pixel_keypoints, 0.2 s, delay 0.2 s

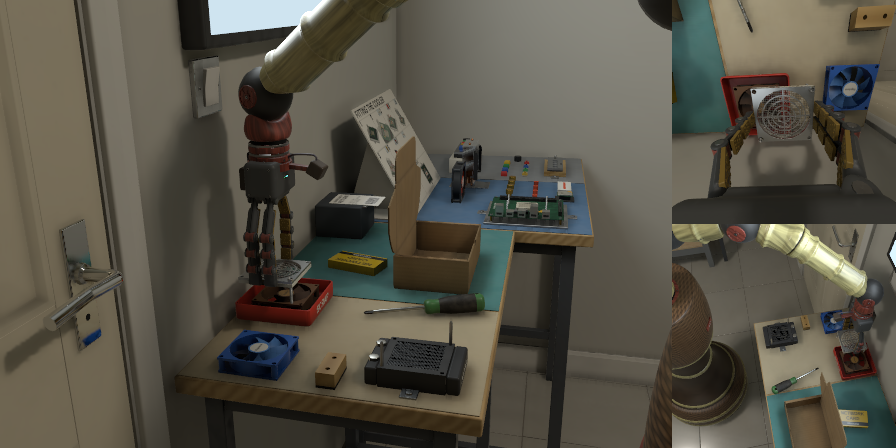R -99 67 1131, 2 95 31, -29 31 -91, 91. Camera 506, -3 -95 -30

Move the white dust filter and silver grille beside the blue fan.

R417477422435571425407611423
